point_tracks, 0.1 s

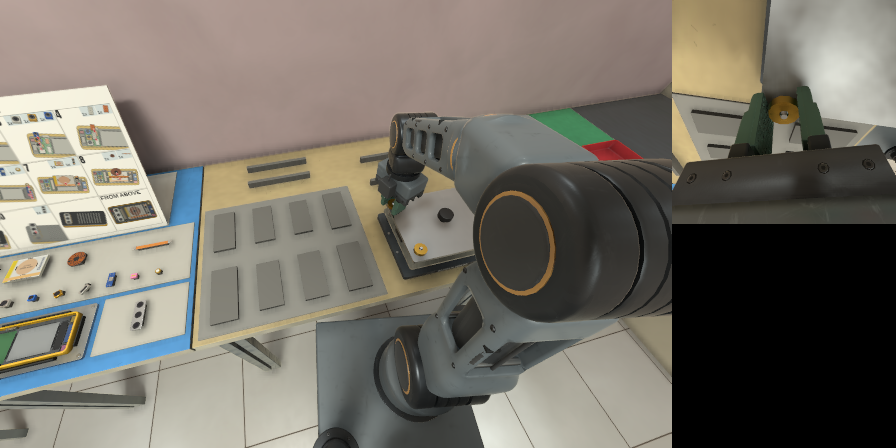R 136 -50 611, 0 58 81, 58 66 -47, 27. Base. Head -4 54. Camera 548, 0 -58 -81
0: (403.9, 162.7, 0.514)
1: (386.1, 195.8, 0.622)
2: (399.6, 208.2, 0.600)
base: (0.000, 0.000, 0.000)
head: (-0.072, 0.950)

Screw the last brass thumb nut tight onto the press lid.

0: (403.3, 162.3, 0.514)
1: (391.6, 198.7, 0.617)
2: (393.8, 205.1, 0.605)
